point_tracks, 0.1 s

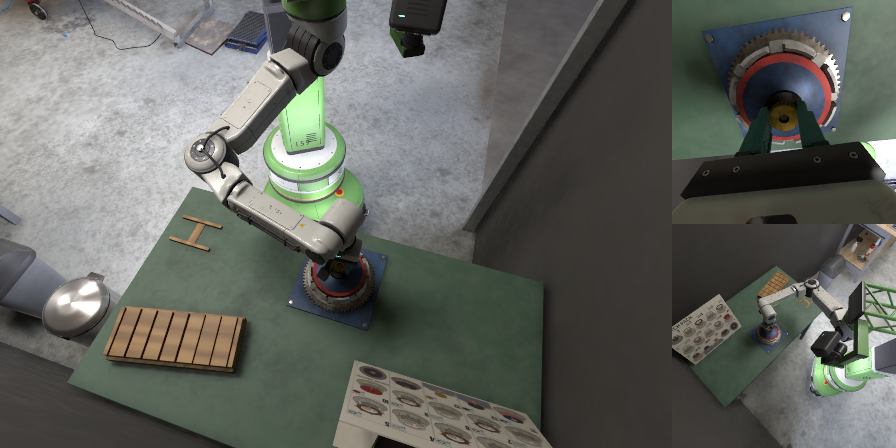R 9 108 944, -1 51 86, -97 -22 12, 36. Base. Camera 970, 1 -51 -86
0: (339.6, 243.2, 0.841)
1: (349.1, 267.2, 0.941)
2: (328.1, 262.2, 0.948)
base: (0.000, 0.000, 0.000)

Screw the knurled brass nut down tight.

0: (339.6, 243.4, 0.841)
1: (352.8, 268.6, 0.939)
2: (324.6, 261.0, 0.949)
